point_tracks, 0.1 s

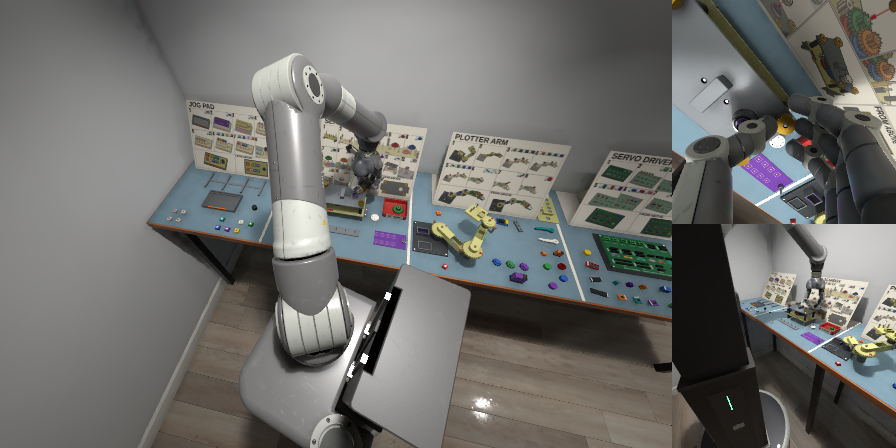R 111 -148 1015, 2 54 84, 79 -52 31, 19, tips 0 -20 174, 30 13 176, 0 22 179, -30 14 176. Base. Head -64 56. Camera 873, 0 -56 -83
0: (365.0, 163.8, 0.914)
1: (359.0, 188.3, 1.008)
2: (366.4, 183.7, 1.021)
3: (0.000, -0.020, 0.174)
4: (0.030, 0.013, 0.176)
5: (0.000, 0.022, 0.179)
6: (-0.030, 0.014, 0.176)
base: (0.000, 0.000, 0.000)
head: (-1.117, 0.976)

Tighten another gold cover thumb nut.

0: (364.8, 163.5, 0.915)
1: (360.0, 186.5, 1.014)
2: (365.5, 185.6, 1.016)
3: (0.000, -0.012, 0.172)
5: (0.000, 0.011, 0.176)
